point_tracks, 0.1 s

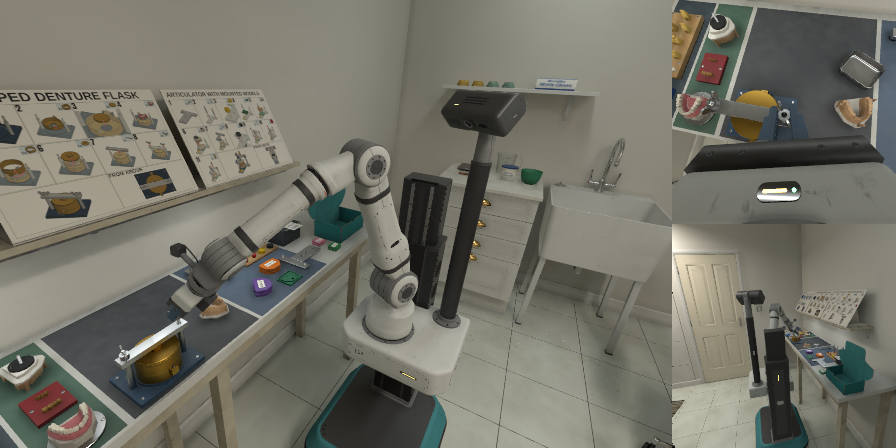R -372 205 771, -65 61 45, 26 -38 89, 16. Base. Camera 645, 4 -91 -40
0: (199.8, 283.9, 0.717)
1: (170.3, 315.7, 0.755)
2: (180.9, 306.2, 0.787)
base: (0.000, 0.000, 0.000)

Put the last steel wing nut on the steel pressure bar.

0: (205.4, 289.3, 0.717)
1: (173.7, 314.4, 0.761)
2: (179.6, 309.1, 0.779)
